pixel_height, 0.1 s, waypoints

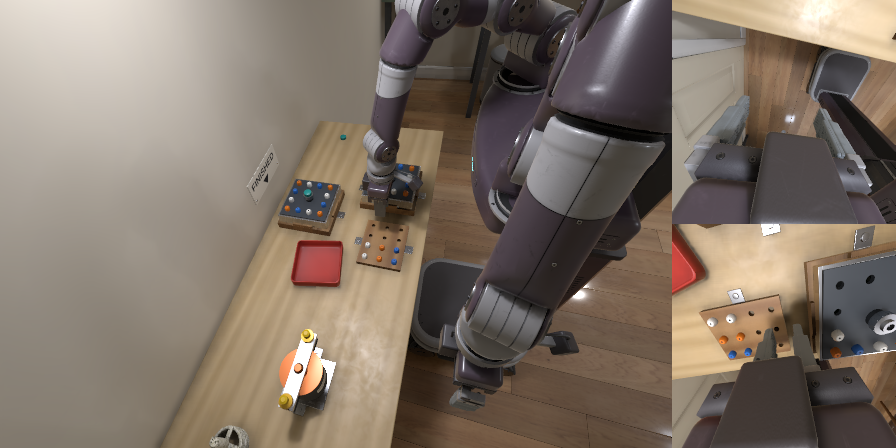R 38 721 573, 0 100 0, 30 0 95, 26. L 128 556 121, -1 100 -1, 28 1 96, 94. Base. Camera 800, -10 80 59, 99 12 0

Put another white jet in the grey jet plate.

R373223065499500499500 L463364245501500499500 B500500500
